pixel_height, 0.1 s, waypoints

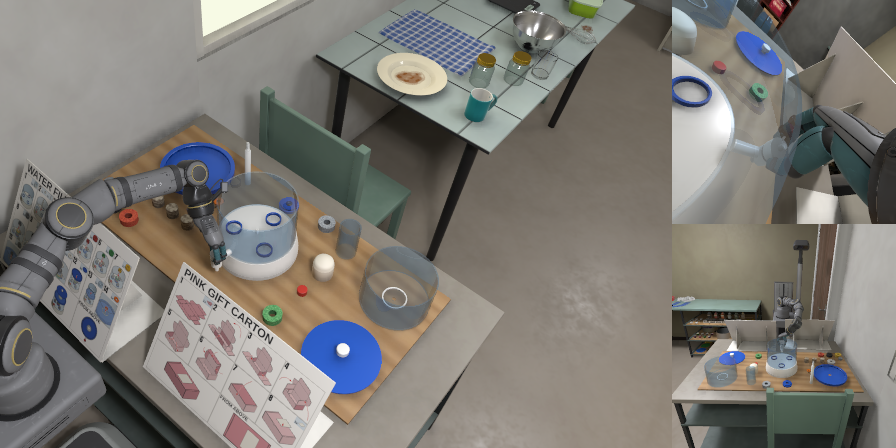R -164 1198 917, 0 100 0, 47 -1 -88, 22, tips 11 20 104, 21 55 105, 5 55 105. Base. Camera 1317, 9 75 66, 99 -11 0

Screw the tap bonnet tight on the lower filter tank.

R215253119500503500485t502516496i498491497m500492497 B500500500
